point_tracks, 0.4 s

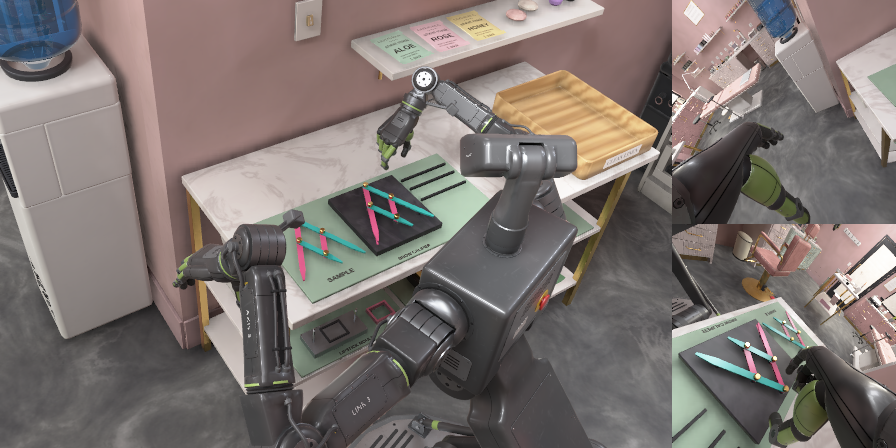R 154 -163 1867, -7 72 69, -66 48 -57, 39, tips 14 10 116, 15 84 117, 6 44 74, -10 39 65, -22 39 58. L -196 117 1210, -7 72 69, 78 47 -41, 96, tips 15 12 123, 21 -106 124, 4 -106 125, -13 -107 122, -28 -104 102. Base. Camera 1289, 7 -72 -69
0: (400.3, 123.3, 1.784)
1: (400.9, 155.9, 1.884)
2: (386.9, 165.7, 1.850)
3: (0.014, 0.010, 0.116)
4: (0.015, 0.084, 0.117)
5: (0.006, 0.044, 0.074)
6: (-0.010, 0.039, 0.065)
7: (-0.022, 0.039, 0.058)
10: (215.7, 242.5, 1.127)
11: (244.2, 310.0, 1.186)
12: (195.1, 275.1, 1.234)
13: (0.015, 0.012, 0.123)
14: (0.021, -0.106, 0.124)
15: (0.004, -0.106, 0.125)
16: (-0.013, -0.107, 0.122)
17: (-0.028, -0.104, 0.102)
base: (0.000, 0.000, 0.000)

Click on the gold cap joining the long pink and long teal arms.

0: (427.2, 114.8, 1.772)
1: (426.5, 148.2, 1.871)
2: (412.9, 157.9, 1.837)
3: (0.015, 0.010, 0.116)
5: (0.007, 0.044, 0.075)
6: (-0.010, 0.040, 0.065)
7: (-0.022, 0.039, 0.059)
10: (216.1, 242.2, 1.127)
11: (244.5, 309.8, 1.186)
12: (195.4, 275.1, 1.234)
